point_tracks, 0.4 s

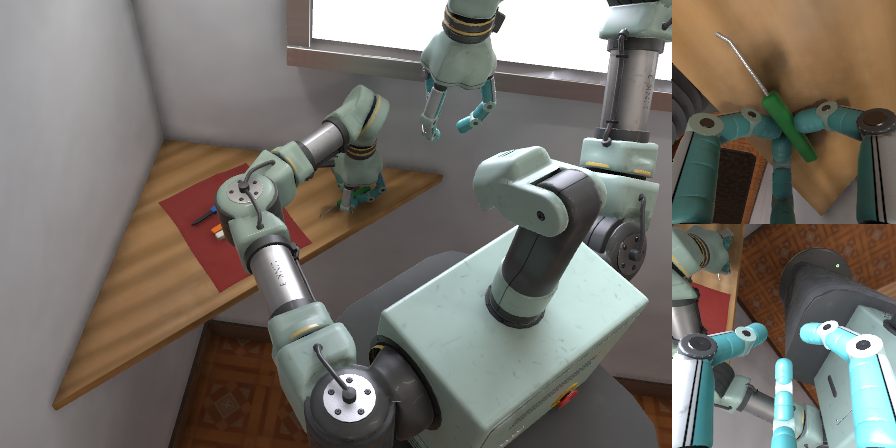R 150 -143 897, -4 61 79, 39 74 -55, 35, tips 0 -26 146, 22 13 147, -22 13 147. L 36 -45 1289, -4 61 79, -60 -65 47, 10, tips 0 18 132, 7 -7 132, -8 -7 131. Base. Camera 1858, 4 -61 -79
0: (460.3, 48.7, 0.803)
1: (433.9, 107.2, 0.912)
2: (453.1, 133.0, 0.882)
3: (0.000, -0.026, 0.146)
4: (0.022, 0.013, 0.147)
5: (-0.022, 0.013, 0.147)
10: (357.1, 159.2, 1.195)
11: (348.4, 196.0, 1.296)
12: (357.5, 205.3, 1.282)
13: (0.000, 0.018, 0.132)
14: (0.007, -0.007, 0.132)
15: (-0.008, -0.007, 0.131)
base: (0.000, 0.000, 0.000)

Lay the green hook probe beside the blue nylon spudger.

0: (460.3, 48.6, 0.803)
1: (433.8, 107.2, 0.913)
2: (453.2, 133.2, 0.882)
3: (0.000, -0.027, 0.147)
10: (333.1, 148.1, 1.177)
11: (327.6, 187.8, 1.276)
12: (333.7, 194.2, 1.267)
13: (0.000, 0.012, 0.129)
14: (0.003, -0.002, 0.128)
15: (-0.004, -0.002, 0.127)
